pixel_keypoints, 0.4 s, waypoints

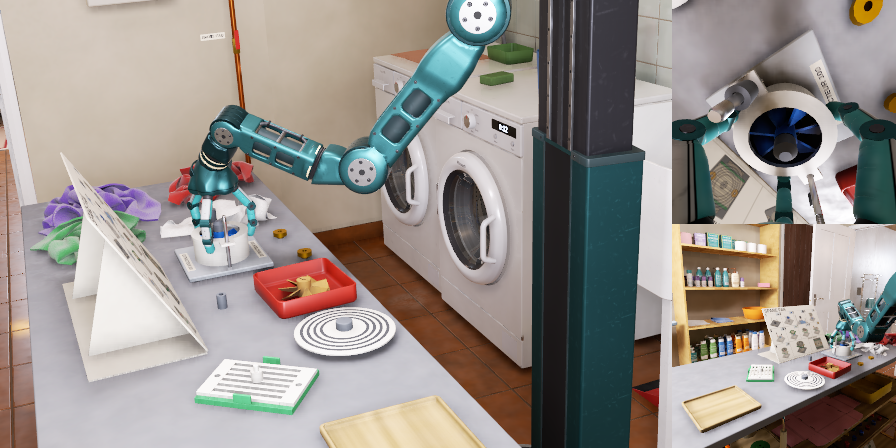R -234 21 1822, 7 93 35, 76 18 -63, 104, tips 0 -60 153, 53 30 153, -53 30 153. Base. Camera 1514, -7 -94 -35

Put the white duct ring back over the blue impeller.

R376431500362506501407524500t500499500i501501500m499500500 B500500500
